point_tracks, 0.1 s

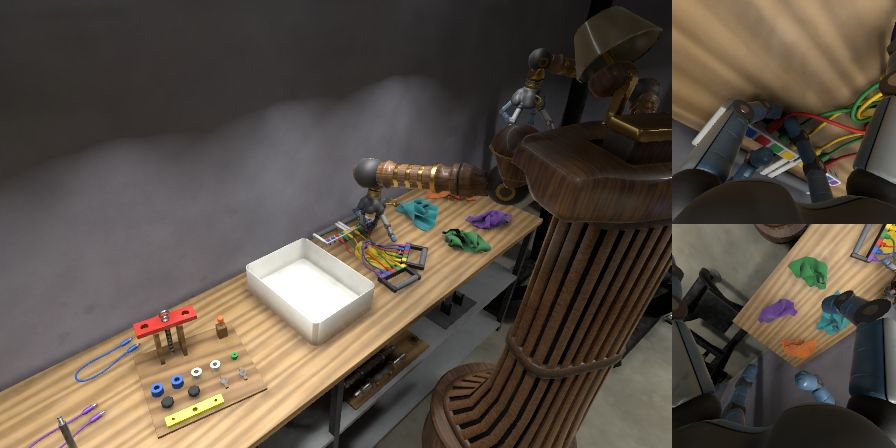R 749 -378 1846, -5 84 54, -69 -42 58, 163, tips 0 -148 155, 80 0 179, 0 35 132, -80 0 179. L 149 24 2101, -10 85 51, 70 43 -57, 165, tips 0 150 153, 18 0 178, 0 -34 132, -11 2 177. Base. Camera 1170, 5 -84 -54
0: (526.9, 101.4, 1.781)
1: (540.0, 137.4, 1.793)
2: (498.2, 123.7, 1.899)
3: (0.000, -0.148, 0.155)
4: (0.080, 0.000, 0.179)
5: (0.000, 0.035, 0.132)
6: (-0.080, 0.000, 0.179)
10: (370.9, 205.6, 2.040)
11: (382.3, 237.0, 2.048)
12: (352.8, 219.7, 2.154)
13: (0.000, 0.150, 0.153)
14: (0.018, 0.000, 0.178)
15: (0.000, -0.034, 0.132)
16: (-0.011, 0.002, 0.177)
base: (0.000, 0.000, 0.000)

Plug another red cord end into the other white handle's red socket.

0: (526.8, 101.4, 1.781)
1: (539.9, 137.4, 1.793)
2: (498.3, 123.8, 1.899)
6: (-0.080, 0.000, 0.178)
10: (371.2, 205.8, 2.038)
11: (382.6, 237.3, 2.046)
12: (353.1, 220.0, 2.153)
13: (0.000, 0.150, 0.152)
14: (0.019, 0.000, 0.177)
15: (0.000, -0.034, 0.133)
16: (-0.020, 0.004, 0.178)
